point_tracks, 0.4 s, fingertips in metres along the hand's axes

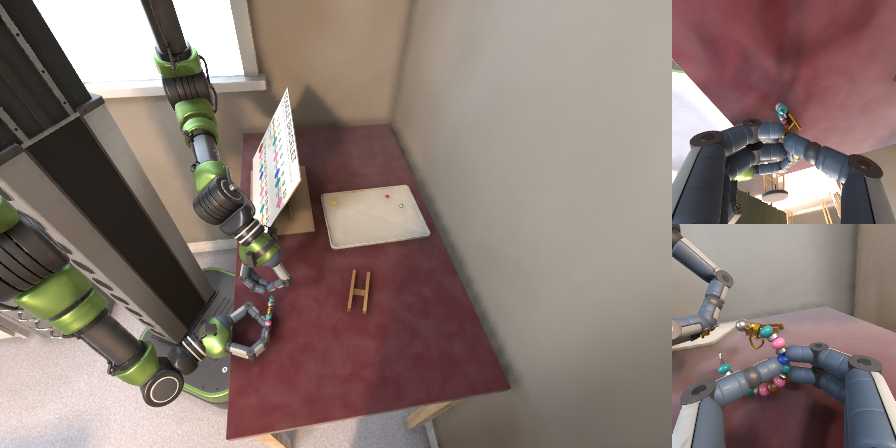R -150 233 704, 98 -12 15, 19 81 -56, 5, tips 0 -11 129, 12 10 131, -12 12 130. L -157 153 718, 3 85 53, 96 12 -26, 0, tips 0 8 129, 12 -8 131, -12 -5 130. Base. Camera 732, 2 -64 -77
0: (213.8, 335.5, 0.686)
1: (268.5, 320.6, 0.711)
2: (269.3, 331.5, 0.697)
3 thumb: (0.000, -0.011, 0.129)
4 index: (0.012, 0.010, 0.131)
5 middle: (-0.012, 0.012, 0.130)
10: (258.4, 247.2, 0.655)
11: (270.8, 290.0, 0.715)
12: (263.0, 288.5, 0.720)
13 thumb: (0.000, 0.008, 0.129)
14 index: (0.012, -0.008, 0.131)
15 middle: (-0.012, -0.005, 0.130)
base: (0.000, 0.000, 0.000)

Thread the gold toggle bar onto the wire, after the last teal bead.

0: (213.8, 335.5, 0.686)
1: (268.6, 321.7, 0.710)
2: (269.2, 330.5, 0.699)
3 thumb: (0.000, -0.008, 0.128)
4 index: (0.012, 0.004, 0.127)
5 middle: (-0.012, 0.007, 0.127)
10: (258.2, 253.6, 0.660)
11: (271.1, 295.5, 0.720)
12: (263.4, 293.9, 0.726)
13 thumb: (0.000, 0.006, 0.128)
14 index: (0.012, -0.006, 0.130)
15 middle: (-0.012, -0.006, 0.129)
